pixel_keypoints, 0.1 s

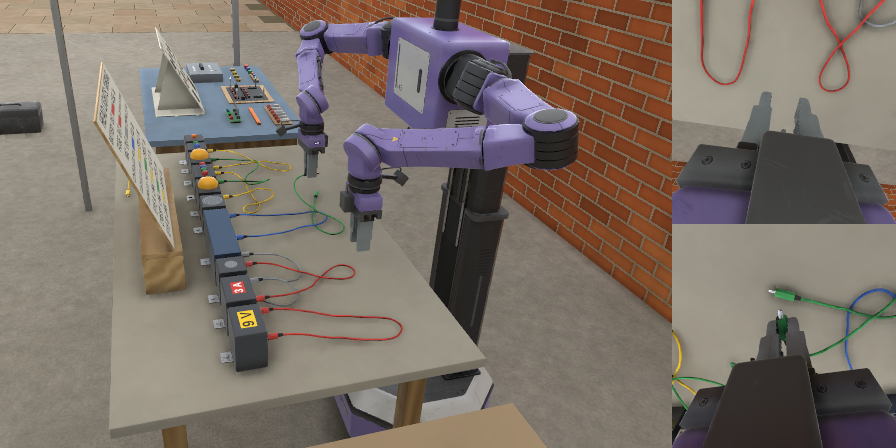R -75 -152 1731, -5 88 47, 39 45 -80, 11. L 51 35 1253, -5 88 47, -30 -47 83, 30. Base. Camera 1569, 5 -88 -47

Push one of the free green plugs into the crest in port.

R464363497463419495462423499 L527447500 B500500500
